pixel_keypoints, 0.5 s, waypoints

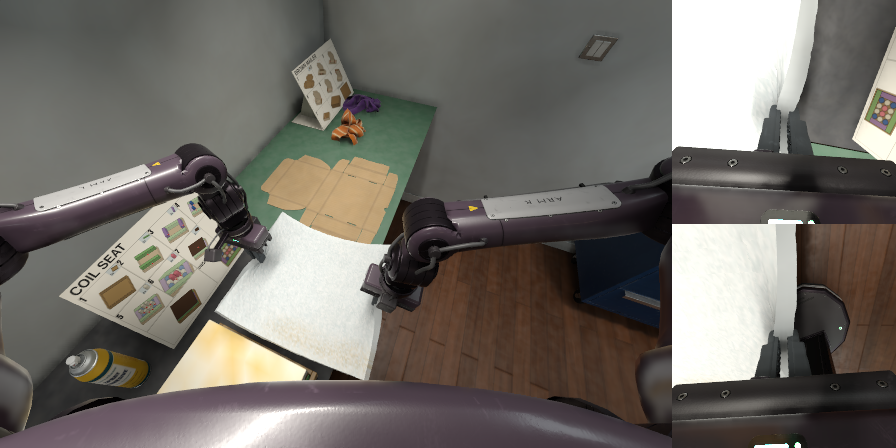R 99 178 601, -12 55 83, 92 37 -11, 7. L -198 83 668, 11 62 78, -93 -22 31, 7. Base. Head 0 54. Camera 816, 0 -59 -81

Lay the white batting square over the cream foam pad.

R558587499538612498546618499 L403505498419546497425548500 B484478609
